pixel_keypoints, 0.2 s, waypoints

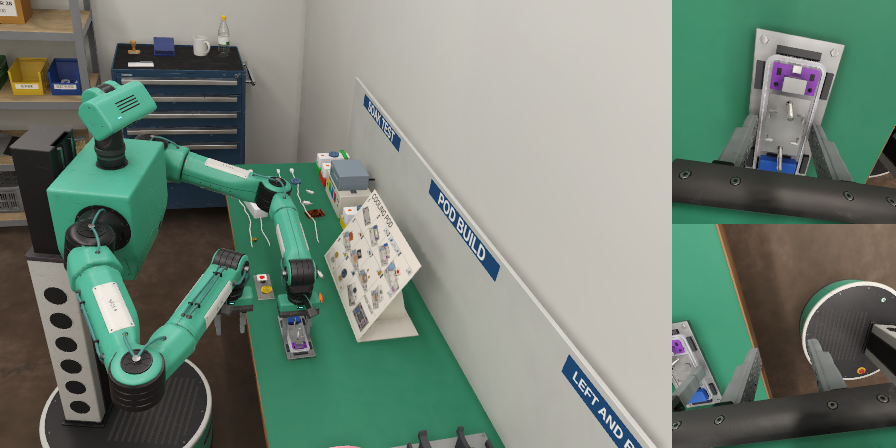R -277 274 1485, -9 84 54, -97 5 -25, 50. L -113 304 1623, -9 84 54, -97 5 -25, 55. Base. Camera 1167, 10 -84 -54

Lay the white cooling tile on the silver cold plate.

R394601500408652500381656500 L462608500447657500472653500 B500500500
